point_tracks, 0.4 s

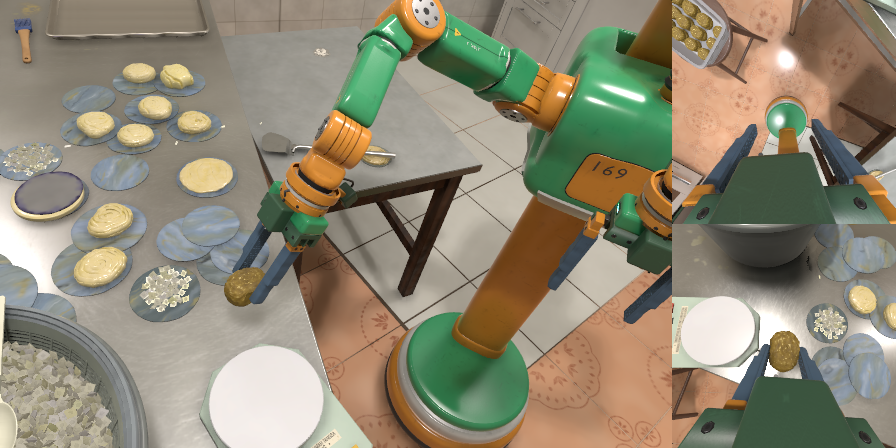R -114 76 622, -53 75 39, -56 -65 51, 40. L 312 86 562, -12 67 73, -88 -41 23, 80. Camera 1394, 12 -67 -73
0: (294.1, 211.3, 0.575)
1: (260.2, 296.5, 0.607)
2: (239.3, 264.1, 0.638)
10: (654.9, 228.6, 0.474)
11: (552.3, 276.7, 0.574)
12: (636.3, 313.4, 0.550)

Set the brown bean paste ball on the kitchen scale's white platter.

0: (316.5, 266.9, 0.538)
1: (289.9, 360.2, 0.566)
2: (258.0, 327.7, 0.590)
10: (655.4, 228.9, 0.474)
11: (552.5, 276.7, 0.574)
12: (636.5, 313.5, 0.550)
